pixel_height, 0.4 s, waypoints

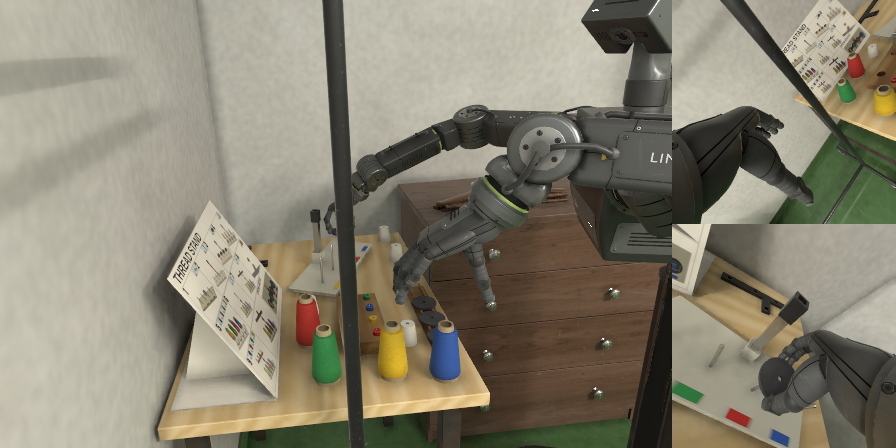R -17 504 1286, 0 100 -1, -91 0 42, 50, tips 13 6 105, 20 69 106, 6 68 105, -8 34 50, -18 34 45. L 114 288 515, 0 100 0, 97 0 -24, 81, tips 13 10 103, 18 -89 104, 3 -90 105, -11 -90 102, -24 -88 86. Base. Camera 605, -2 35 94, 100 6 0

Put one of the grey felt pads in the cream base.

R339237079498500501485t500506500i500498500m500497500r500500500l500500500 L444290317 B500500500
